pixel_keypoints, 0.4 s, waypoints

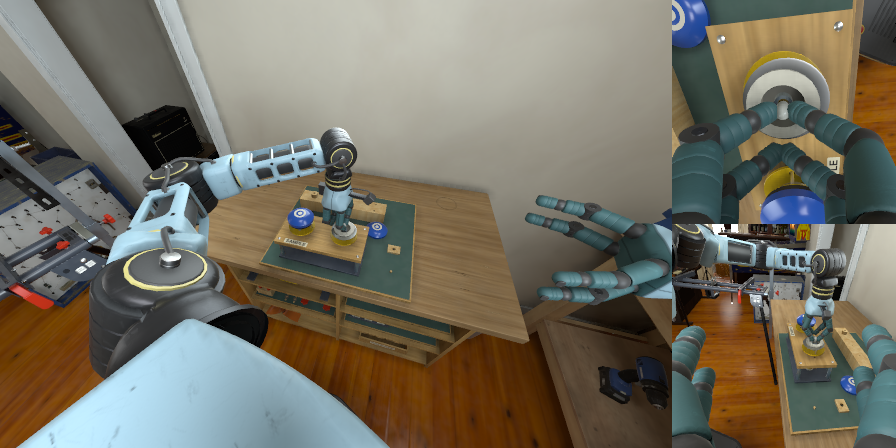R 288 27 303, -91 -16 38, 37 -72 58, 112, tips 19 -66 131, 19 66 131, -19 66 131, -19 -66 131. L 6 -4 621, 1 67 74, -38 69 -62, 5, tips 20 9 130, 19 -12 130, -19 -7 130, -19 3 130. Camera 610, 0 -69 -73

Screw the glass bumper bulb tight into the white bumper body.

R842560500720593500703479499 L501446499498503495504491503t500502500i500498500m500498500r500502500
